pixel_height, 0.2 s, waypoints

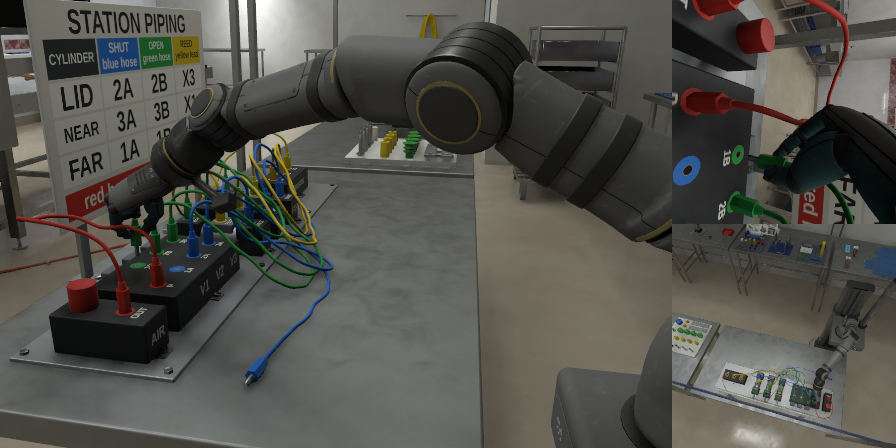R -268 257 746, -23 80 55, -92 0 -39, 3, tips 12 28 104, 13 49 105, 6 38 52. Base. Camera 357, 0 31 95, 100 0 0

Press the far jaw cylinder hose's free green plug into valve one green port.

R135242084500500500497t501511497i502489496m500500500 B500500500
